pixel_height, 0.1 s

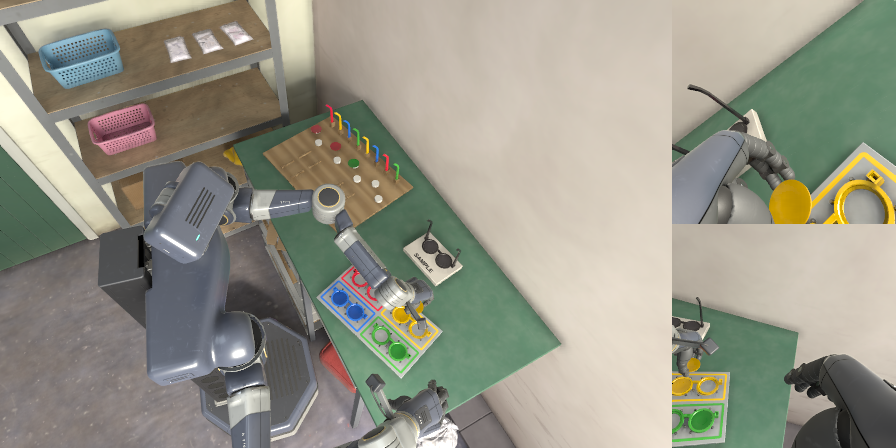R 162 967 196, -9 92 38, 95 -3 32, 96, tips 15 -12 123, 21 106 124, 4 106 125, -13 107 122, -28 104 102. L 246 1207 501, 0 100 0, -83 0 -55, 42, tips 15 -18 125, 24 -75 125, 7 -75 125, -10 -40 63, -21 -39 57. Base. Camera 1274, 0 83 55, 100 0 0

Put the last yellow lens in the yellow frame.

R409394308 L419318061500510500485t500497500i500501500m500502500r500500500l501500501 B500500500
